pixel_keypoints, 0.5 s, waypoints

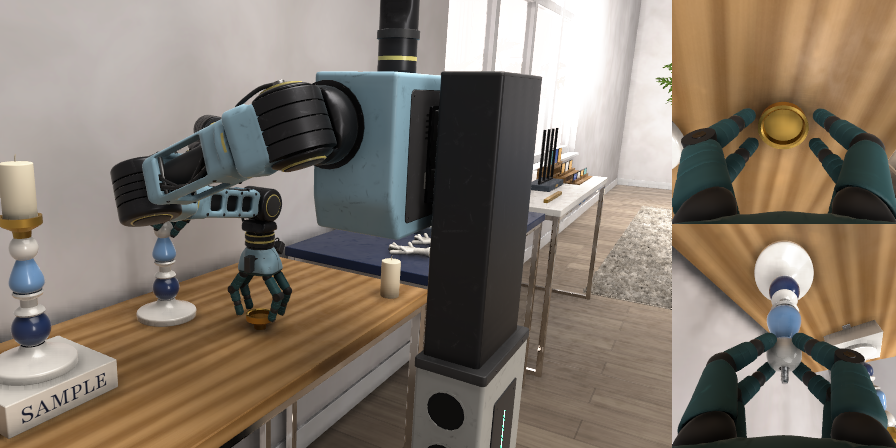R -356 4 1209, -45 89 -1, 45 21 -87, 15, tips 19 -15 130, 19 16 130, -19 17 131, -19 -17 131. L -156 175 1193, -2 97 22, 92 11 -39, 59, tips 19 38 131, 19 -38 131, -19 -37 131, -19 37 131. Base. Camera 485, 3 -97 -23

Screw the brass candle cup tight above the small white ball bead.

R355426500329500495330504506t499507498i500489496m500485494r500516494 L424548501443637500407626502i500500500m500499500r500500500 B500500500
